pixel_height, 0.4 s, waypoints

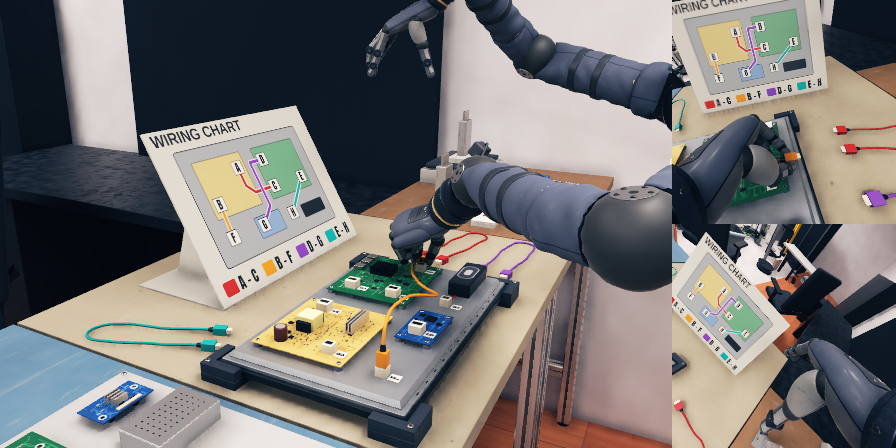R 127 85 1246, 0 100 0, -96 0 28, 96, tips 15 -12 123, 21 106 124, 4 106 125, -13 107 122, -28 104 102. L 140 371 964, 18 88 43, 92 0 -39, 1, tips 16 -34 124, 16 -57 126, 7 -43 66, -10 -41 58, -21 -40 53. Camera 425, 0 31 95, 100 0 0

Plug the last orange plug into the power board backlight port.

R400070340 L414226117482501509499t501490497i502511496m500499498r499499499l500499499
